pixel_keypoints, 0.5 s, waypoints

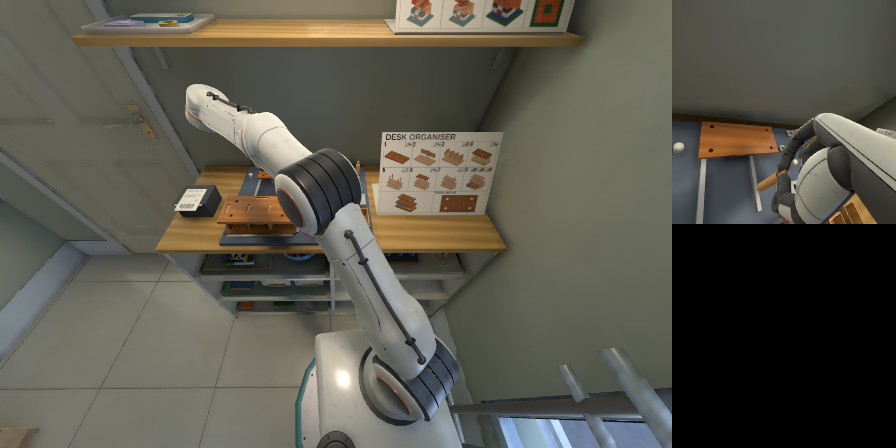R -229 -207 802, 2 62 79, 63 -62 46, 0, tips 24 53 154, 30 76 156, 9 64 90, -14 61 80, -31 59 73. Base. Camera 655, 0 -64 -77

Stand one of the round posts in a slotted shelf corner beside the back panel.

R389380417402431426406425427t505516492i499484490m500499500r500500500l501499501 B500500500
